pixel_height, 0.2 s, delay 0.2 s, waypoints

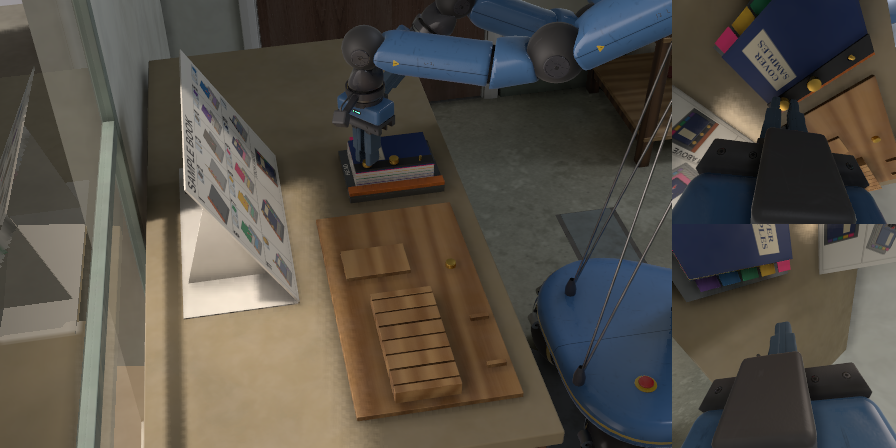R 46 1000 1604, -63 76 -15, -76 -64 -11, 0. L 9 1026 1419, 0 100 0, 76 0 -65, 13. Base. Camera 1109, -3 64 77, 100 5 0

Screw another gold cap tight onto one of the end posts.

R382088109500501500500 L367157075501500500500 B500500500
